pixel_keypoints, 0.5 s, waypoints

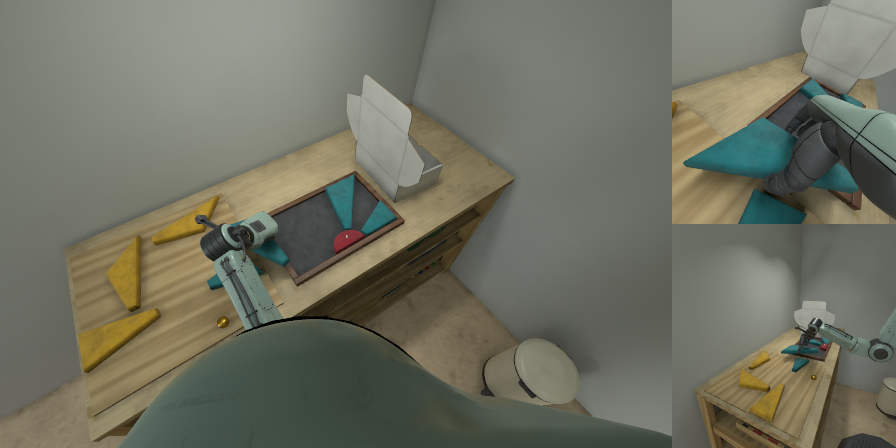R -249 38 916, -26 37 89, 66 -61 44, 54, tips 19 5 149, 19 104 150, 8 53 77, -14 51 68. Base. Camera 857, 0 -58 -82

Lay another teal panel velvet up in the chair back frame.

R466457571454492564465474557t500515500i501485500m500500500r500500500
